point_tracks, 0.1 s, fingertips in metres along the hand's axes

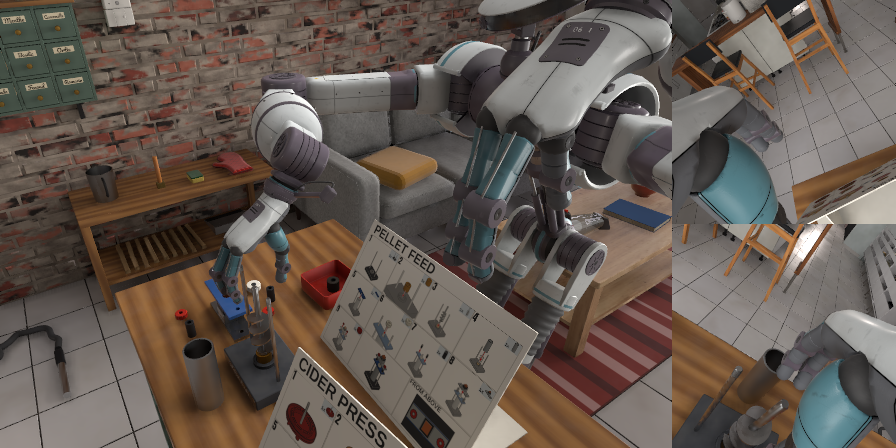R -147 111 928, 2 87 50, -85 28 -45, 74, tips 21 11 153, 34 105 154, 9 105 154. L 156 -4 425, 3 86 51, 76 -35 55, 119, tips 21 14 152, 30 -130 154, 6 -130 154. Base. Camera 793, -3 -86 -51
0: (250.1, 226.6, 0.869)
1: (279.2, 273.6, 0.949)
2: (233.6, 290.2, 0.907)
3 thumb: (0.021, 0.011, 0.153)
4 index: (0.034, 0.105, 0.154)
5 middle: (0.009, 0.105, 0.154)
10: (541.4, 78.2, 0.365)
11: (557.5, 193.3, 0.463)
12: (466.2, 248.7, 0.388)
13 thumb: (0.021, 0.014, 0.152)
14 index: (0.030, -0.130, 0.154)
15 middle: (0.006, -0.130, 0.154)
base: (0.000, 0.000, 0.000)

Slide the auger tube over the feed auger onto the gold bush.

0: (245.5, 220.7, 0.858)
1: (275.3, 268.6, 0.939)
2: (229.1, 285.1, 0.897)
3 thumb: (0.022, 0.011, 0.153)
4 index: (0.034, 0.106, 0.154)
5 middle: (0.009, 0.106, 0.154)
10: (541.4, 78.4, 0.365)
11: (557.5, 193.4, 0.463)
12: (466.3, 248.9, 0.388)
